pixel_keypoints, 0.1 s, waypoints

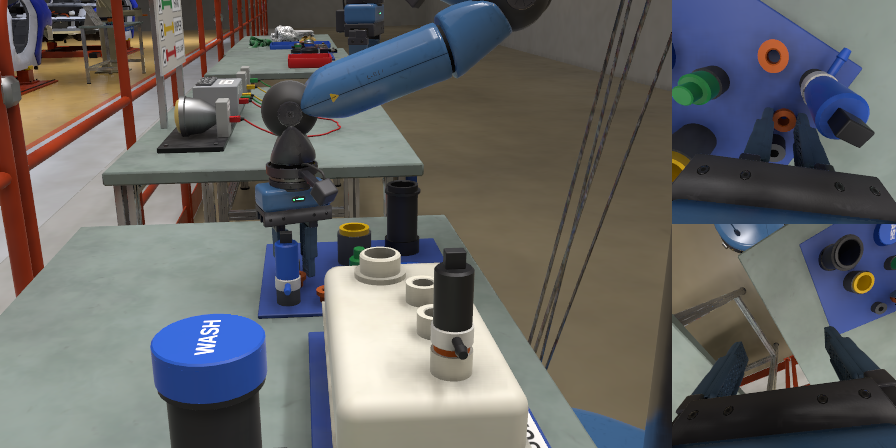R 49 -244 1224, 2 95 31, -23 30 -92, 94. L -57 62 1021, 2 95 31, -94 12 -33, 27. Base. Camera 400, -2 -95 -31

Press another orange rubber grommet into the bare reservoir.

R528174500 L455442501452567505466563496 B500500500
